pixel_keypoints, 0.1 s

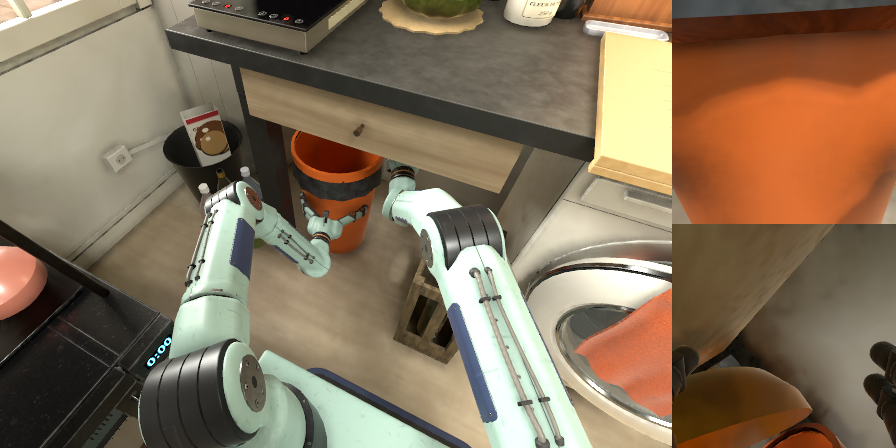R 193 -289 980, 11 -88 45, 70 39 59, 145, tips 0 -84 177, 15 83 178, -15 83 178. L -7 -78 1230, 21 -69 69, 98 17 -13, 152, tips 0 111 164, 15 -111 164, -15 -108 167. Camera 1187, 0 -63 -78

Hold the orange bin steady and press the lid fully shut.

R563385516545311514576357515t500500500i500500500m500500500 L489501501521472500474460500t500494504i500506503m500504502
